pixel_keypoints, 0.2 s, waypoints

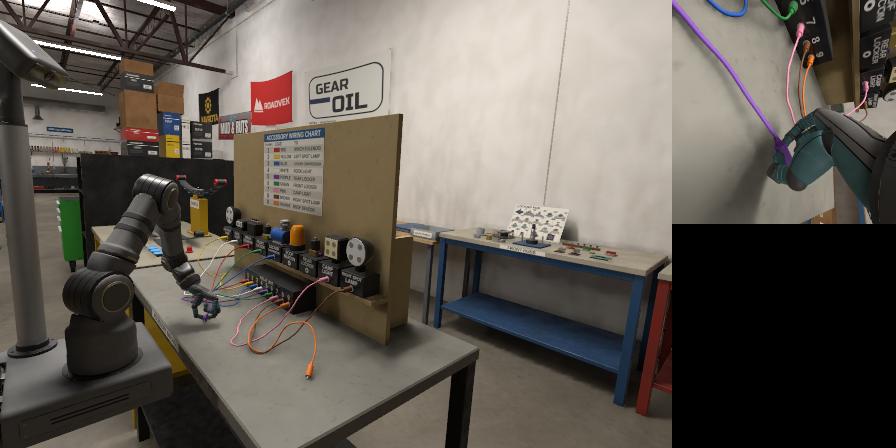R -410 304 1115, 3 96 -27, 97 3 23, 4, tips 15 26 90, 15 49 92, 5 36 54. Base. Camera 1383, 4 -99 -15

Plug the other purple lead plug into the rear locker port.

R385573500378629494383630495t500507497i501495498m500501499 B500500500
